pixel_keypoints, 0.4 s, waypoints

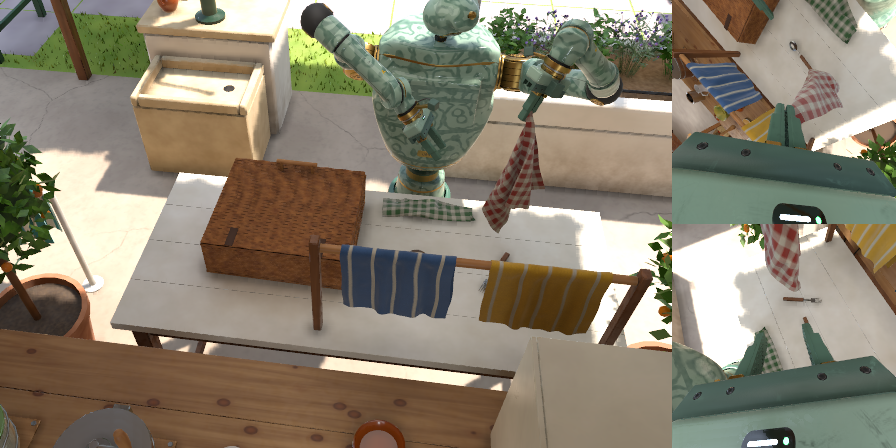R 290 -208 1748, 62 71 34, -34 63 -70, 50. L 475 -272 1557, -39 77 51, 84 7 54, 2. Base. Camera 1474, 0 -68 -73

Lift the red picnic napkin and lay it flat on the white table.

R576340500 L713273499692340498682334500 B500500500
